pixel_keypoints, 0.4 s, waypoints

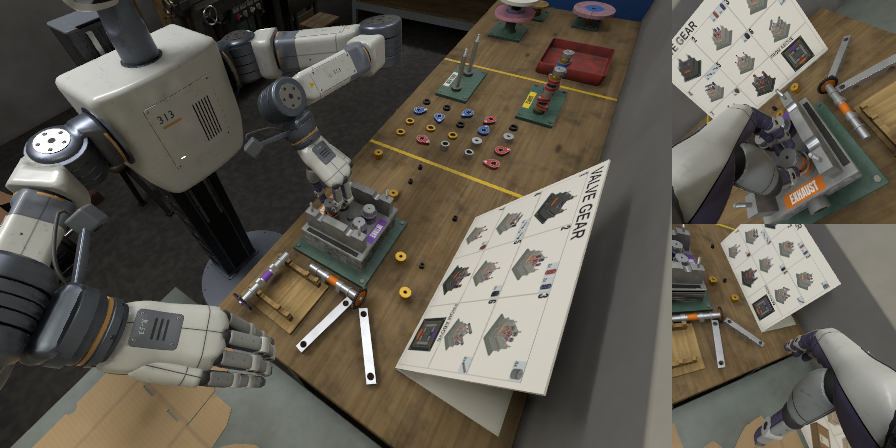R -145 157 400, 6 59 80, 100 -8 -1, 96, tips 15 -12 123, 21 106 124, 4 106 125, -13 107 122, -28 104 102. L -13 -48 690, 6 60 80, -80 -46 40, 20, tips 15 -29 124, 24 -64 126, 6 -63 125, -10 -42 58, -22 -41 52. Camera 657, -6 -59 -80

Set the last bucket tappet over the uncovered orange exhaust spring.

R339634500t500500500i500500500r500500500l500500500 L489412525490469516498477525t501492498i499505499m500503499r500501501l500500500
